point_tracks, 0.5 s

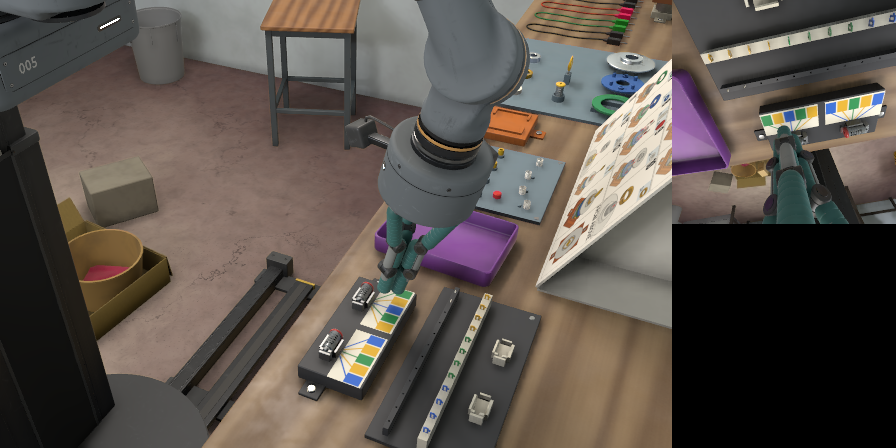R 64 64 814, -19 69 70, 7 72 -69, 2. Camera 1391, -1 -80 -60
0: (419.9, 204.7, 0.730)
1: (390.0, 272.0, 0.822)
2: (392.4, 287.2, 0.806)

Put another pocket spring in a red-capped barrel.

0: (403.3, 208.2, 0.736)
1: (374.6, 273.6, 0.829)
2: (376.5, 287.5, 0.815)
